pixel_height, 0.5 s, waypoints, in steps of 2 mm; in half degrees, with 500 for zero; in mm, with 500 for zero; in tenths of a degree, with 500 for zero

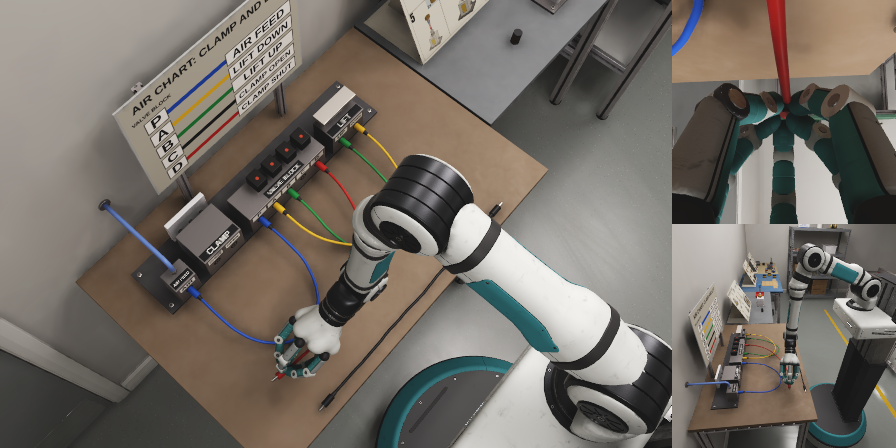R -89 1332 250, -56 67 -49, -2 -61 -79, 8, tips 0 -14 146, 16 -2 146, 6 7 144, -7 10 144, -10 -4 145. Base. Camera 2264, 0 93 38, 100 0 0

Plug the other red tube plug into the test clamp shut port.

R269328470500564499492t500503498i493499497m499499500r502497499l501501499 B500500500
